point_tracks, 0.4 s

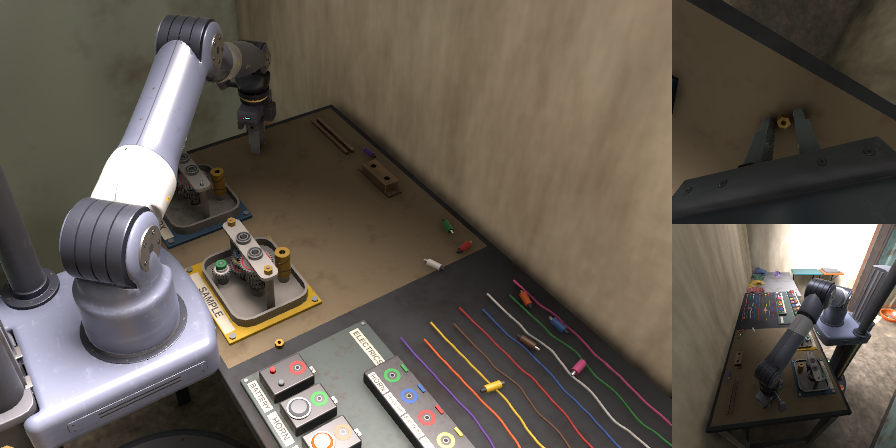R -183 -188 1598, -1 74 67, 23 -65 72, 27. Base. Camera 939, 1 -75 -67
0: (253.4, 98.5, 1.517)
1: (253.7, 148.5, 1.581)
2: (260.0, 137.2, 1.615)
base: (0.000, 0.000, 0.000)

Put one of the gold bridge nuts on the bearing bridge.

0: (253.1, 98.6, 1.517)
1: (255.3, 145.2, 1.590)
2: (257.9, 140.4, 1.605)
